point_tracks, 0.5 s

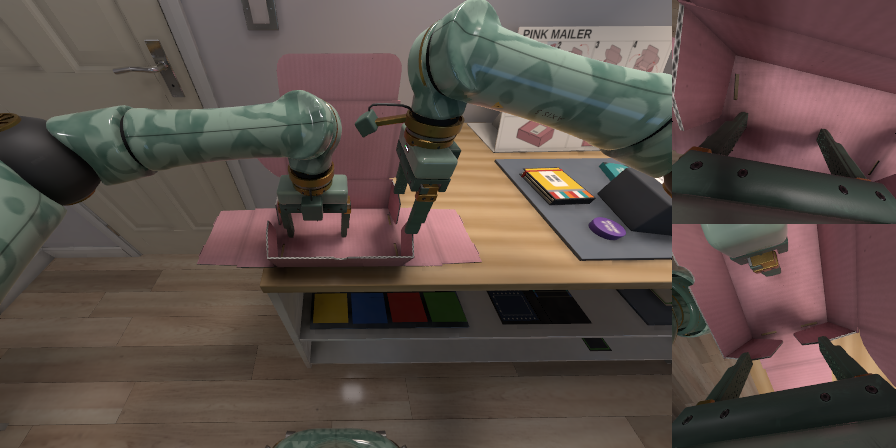R 122 -32 390, -2 69 72, 0 -72 69, 91. L -37 13 449, 0 66 75, 100 0 0, 95. Base. Head 0 49. Camera 1209, 0 -66 -75
0: (426.4, 138.1, 0.303)
1: (412.5, 228.2, 0.351)
2: (398.7, 185.2, 0.428)
10: (311.7, 181.6, 0.358)
11: (345.1, 229.2, 0.449)
12: (287.7, 229.4, 0.449)
base: (0.000, 0.000, 0.000)
head: (-0.002, 0.849)

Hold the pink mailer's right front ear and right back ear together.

0: (423.5, 145.0, 0.313)
1: (408.3, 226.2, 0.372)
2: (398.0, 190.3, 0.433)
10: (311.6, 185.7, 0.366)
11: (344.6, 232.0, 0.456)
12: (288.0, 232.1, 0.456)
